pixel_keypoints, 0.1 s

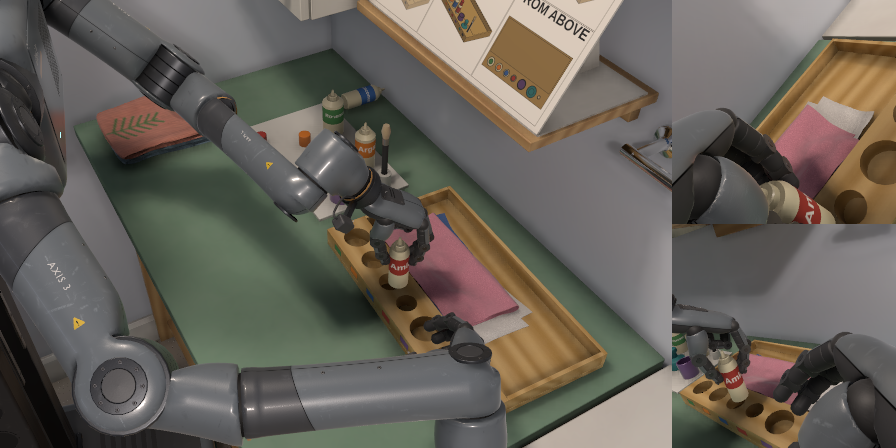R 110 162 1008, -49 6 87, 71 -55 44, 50, tips 16 14 124, 27 80 124, 6 80 125, -16 80 121. L 100 49 1208, 1 72 70, -99 11 -10, 24, tips 17 -25 124, 25 -66 125, 6 -66 124, -13 -42 57. Camera 991, -1 -72 -69

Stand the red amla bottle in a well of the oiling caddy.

R642694500563708499600656501t500500500i500500500m500500500r500500500 L573476492560561493578558492t502484496i499509498m500507497r500501500
